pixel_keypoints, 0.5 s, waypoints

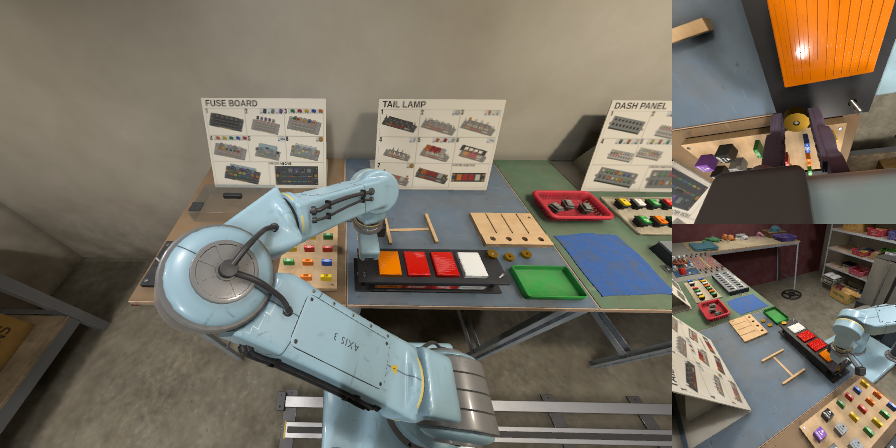R 73 60 612, 0 66 75, 1 75 -66, 25. Base. Camera 576, 0 -66 -76

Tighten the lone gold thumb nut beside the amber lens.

R536489493536532478524538510 B500500500
